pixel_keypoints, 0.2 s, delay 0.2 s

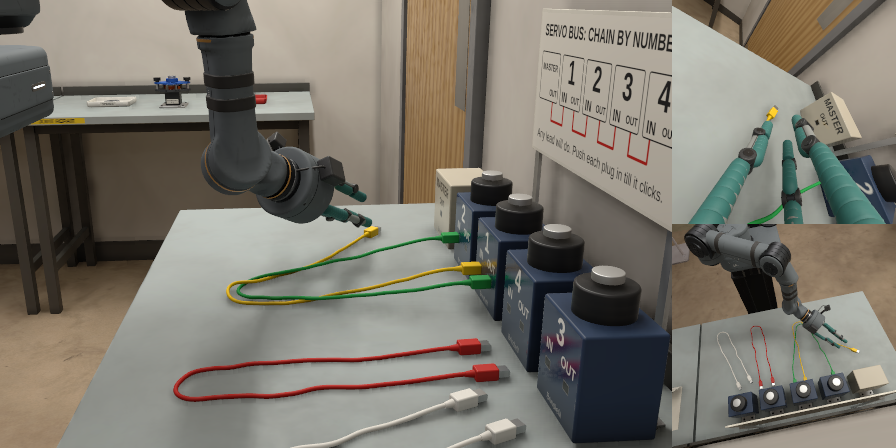R 31 -21 1131, 54 20 82, 26 -96 7, 36. Base. Camera 1195, -1 -95 -31

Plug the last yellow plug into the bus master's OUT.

R476455507510505509518456509 B500500500
